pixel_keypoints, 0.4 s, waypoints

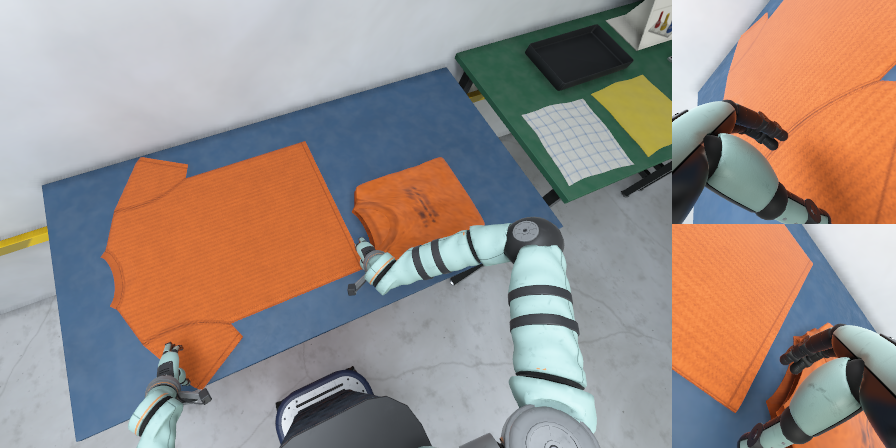R 76 103 960, 5 43 90, -28 -86 43, 70, tips 13 -1 105, 18 81 106, 3 82 105. L -368 340 849, -6 41 91, 40 84 -35, 69, tips 13 1 105, 18 -81 106, 4 -82 105. Base. Camera 1821, 6 -41 -91

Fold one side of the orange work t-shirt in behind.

R526528562527570562516532551t500500500i500499500m500497500 L339706538359734536351686531t500500500i500501500m500502500 B500500500
